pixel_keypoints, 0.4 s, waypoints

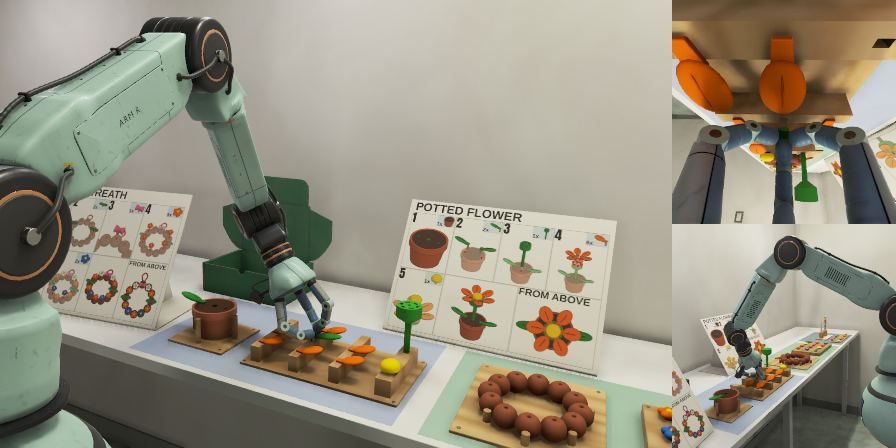R -32 204 995, 47 88 -8, 77 -36 53, 5, tips 0 -15 133, 11 8 133, -3 1 129. Base. Camera 457, 3 -98 -21

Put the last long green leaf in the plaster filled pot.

R452575499472668496490654504t500496500i505501500m489507502 B500500500
